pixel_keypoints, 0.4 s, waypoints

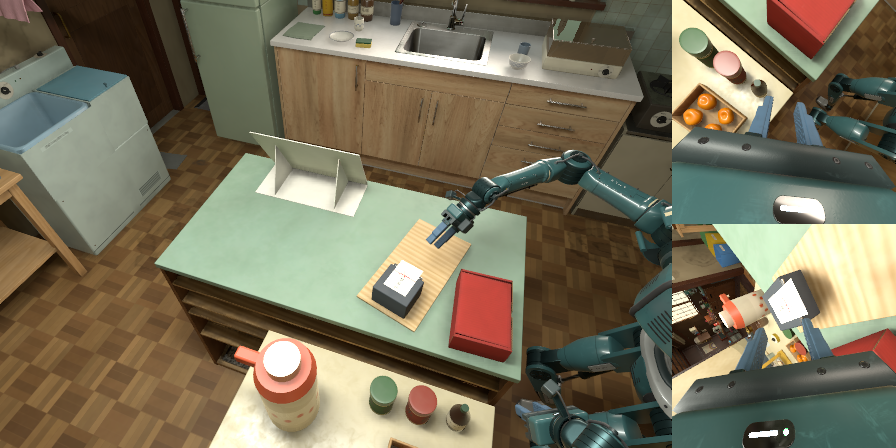R 298 53 1175, -65 72 24, 58 27 77, 50. L 428 411 865, -7 15 99, 99 -11 9, 30. Base. Camera 1945, -1 -67 -74

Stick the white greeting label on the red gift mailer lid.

R614513545581545529588557535 L726805500701772500680777500 B500500500
